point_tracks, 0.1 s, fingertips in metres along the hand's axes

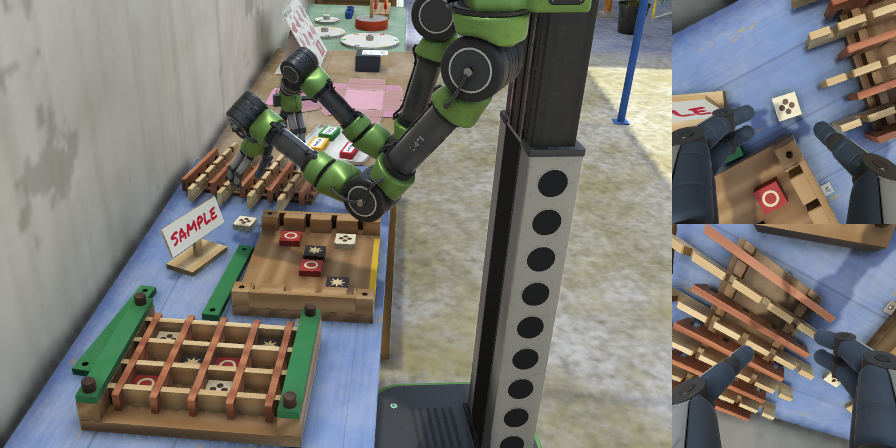R -124 -231 2021, -1 89 47, 42 42 -80, 61, tips 0 -40 146, 12 38 147, -12 38 147. L -221 -116 1844, -30 71 63, 62 -36 70, 60, tips 0 39 146, 12 -38 147, -12 -38 147. Base. Camera 914, 1 -88 -47
0: (288.7, 96.5, 1.966)
1: (284.3, 133.9, 2.054)
2: (295.3, 143.7, 1.989)
3 thumb: (0.000, -0.040, 0.146)
4 index: (0.012, 0.038, 0.147)
5 middle: (-0.012, 0.038, 0.147)
10: (257.8, 139.1, 1.768)
11: (257.6, 171.9, 1.872)
12: (235.2, 181.8, 1.816)
13 thumb: (0.000, 0.039, 0.146)
14 index: (0.012, -0.038, 0.147)
15 middle: (-0.012, -0.038, 0.147)
base: (0.000, 0.000, 0.000)

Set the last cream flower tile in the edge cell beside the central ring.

0: (288.6, 96.6, 1.966)
1: (284.2, 133.9, 2.054)
2: (295.3, 143.8, 1.989)
3 thumb: (0.000, -0.039, 0.146)
4 index: (0.012, 0.039, 0.147)
5 middle: (-0.012, 0.039, 0.147)
10: (247.8, 153.9, 1.817)
11: (252.1, 188.1, 1.915)
12: (236.2, 201.7, 1.852)
